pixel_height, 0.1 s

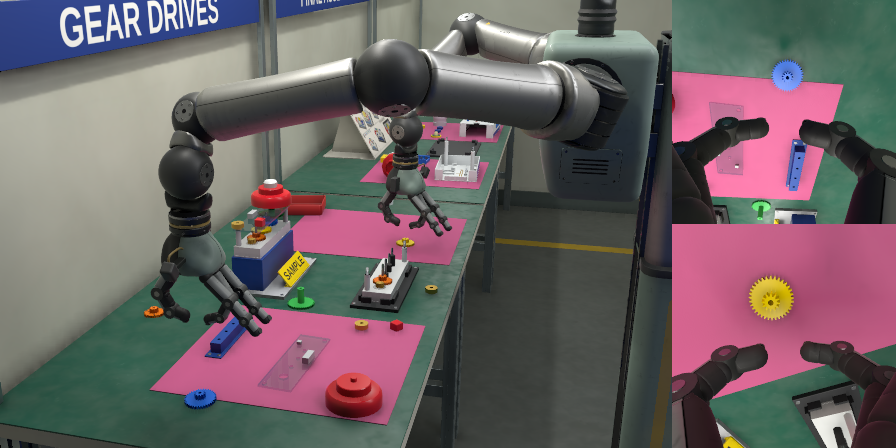R 156 589 1729, 0 100 0, 83 0 -56, 25, tips 0 -22 129, 23 102 129, 0 20 131, -23 103 129. L -215 506 1051, 0 100 0, -96 0 27, 23, tips 0 21 129, 23 -103 129, 0 -19 130, -23 -101 131. Base. Camera 642, 0 32 95, 100 1 0

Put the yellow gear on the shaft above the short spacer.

R405229037501500500499t500500500i500500501m500500500r500500500 L196321137500500500501t500500500i500500500m500500500r500497497 B500500500
